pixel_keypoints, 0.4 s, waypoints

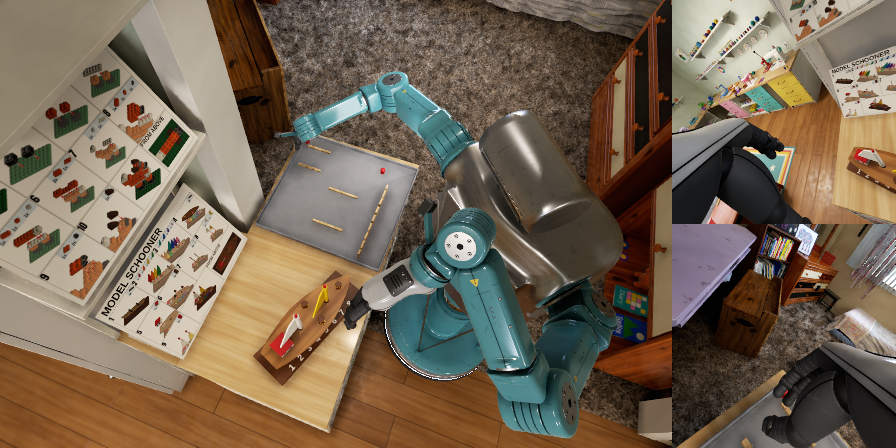R -134 -283 1464, -19 49 85, 3 -86 50, 23, tips 15 28 124, 21 66 125, 4 66 125. L 76 137 722, 0 47 89, 90 -39 20, 96, tips 15 12 123, 21 -106 124, 4 -106 125. Base. Camera 1273, 0 -47 -88

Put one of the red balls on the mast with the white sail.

R468334536466370543471352540t500499500i500501500m500500500 L550580500 B500500500
